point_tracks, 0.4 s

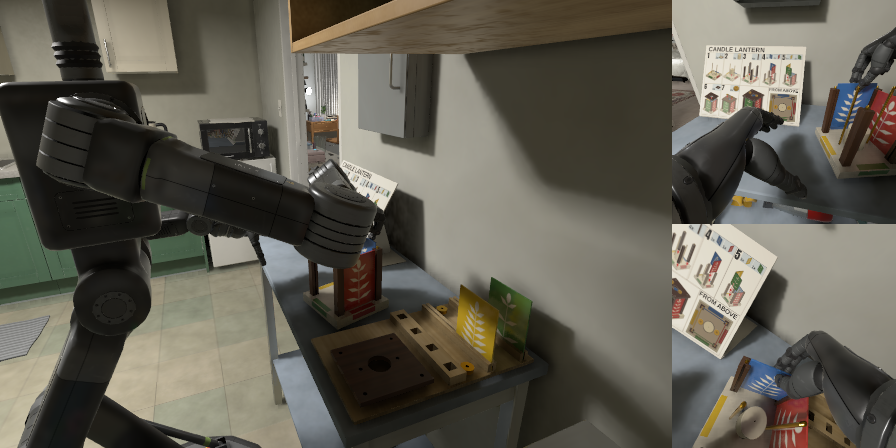R 70 37 954, 1 84 54, 87 -27 41, 0, tips 14 39 124, 24 51 125, 6 52 125, -10 43 56, -22 42 51. L -163 72 1055, 66 75 -2, -63 53 -57, 96, tips 15 12 123, 21 -106 124, 4 -106 125, -13 -107 122, -28 -104 102. Base. Camera 540, -2 -94 -35
0: (364.0, 195.8, 0.889)
1: (359.0, 238.5, 0.950)
2: (365.6, 236.3, 0.958)
3: (0.014, 0.039, 0.124)
4: (0.024, 0.051, 0.125)
5: (0.006, 0.052, 0.125)
6: (-0.010, 0.043, 0.056)
7: (-0.022, 0.042, 0.051)
10: (249.3, 216.5, 1.058)
11: (261.9, 260.7, 1.022)
12: (291.4, 237.2, 1.088)
13: (0.015, 0.012, 0.123)
14: (0.021, -0.106, 0.124)
15: (0.004, -0.106, 0.125)
16: (-0.013, -0.107, 0.122)
17: (-0.028, -0.104, 0.102)
base: (0.000, 0.000, 0.000)

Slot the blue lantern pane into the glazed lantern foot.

0: (364.3, 202.7, 0.894)
1: (359.2, 244.5, 0.956)
2: (365.8, 242.1, 0.964)
3: (0.016, 0.047, 0.121)
4: (0.022, 0.046, 0.124)
5: (0.006, 0.050, 0.123)
7: (-0.021, 0.041, 0.051)
